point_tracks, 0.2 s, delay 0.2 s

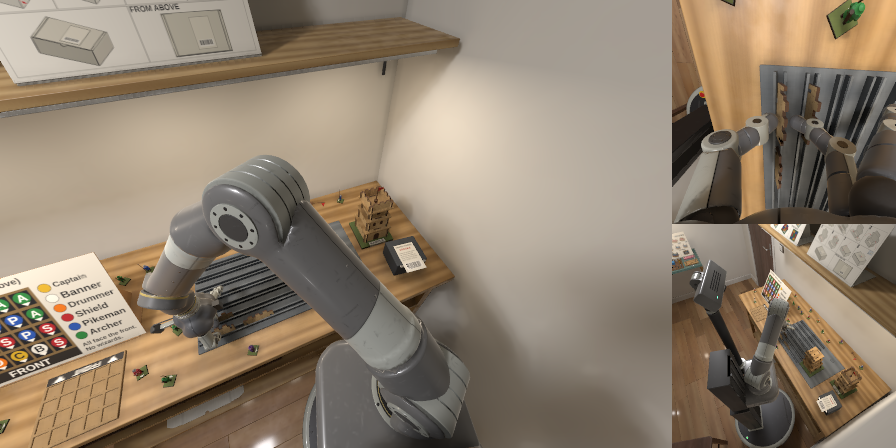R -371 322 737, 0 64 77, -39 -71 59, 15, tips 0 -20 175, 30 124 157, 0 18 178, -30 125 157. Base. Camera 1646, 0 -64 -77
0: (197.0, 314.3, 0.645)
1: (214.8, 333.5, 0.727)
2: (213.7, 322.5, 0.747)
3: (0.000, -0.020, 0.175)
4: (0.030, 0.124, 0.157)
5: (0.000, 0.018, 0.178)
6: (-0.030, 0.125, 0.157)
base: (0.000, 0.000, 0.000)

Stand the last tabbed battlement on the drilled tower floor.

0: (197.7, 316.9, 0.644)
1: (215.3, 334.4, 0.728)
2: (214.5, 326.1, 0.744)
3: (0.000, -0.017, 0.175)
5: (0.000, 0.014, 0.178)
6: (-0.030, 0.124, 0.157)
